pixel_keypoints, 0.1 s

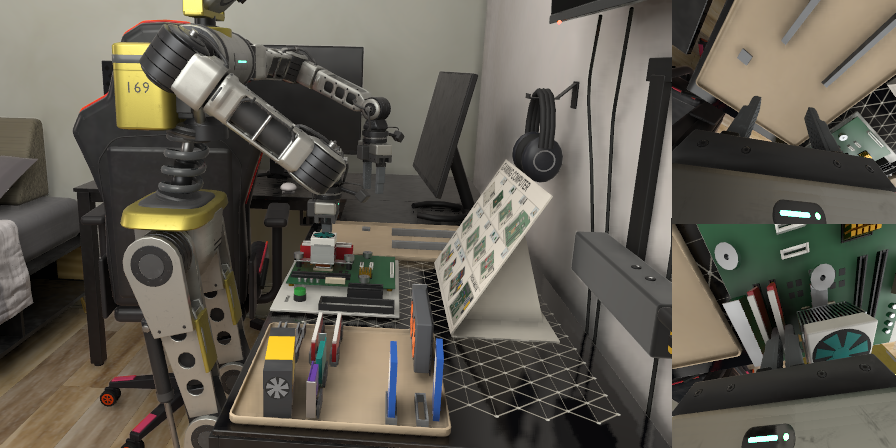R -22 56 1456, -2 97 25, -9 24 -97, 5. L 101 -101 1683, -2 97 25, 40 24 -88, 62. Base. Camera 1228, 2 -97 -25

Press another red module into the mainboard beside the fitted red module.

R491459500490532498489536502 L538377500 B500500500
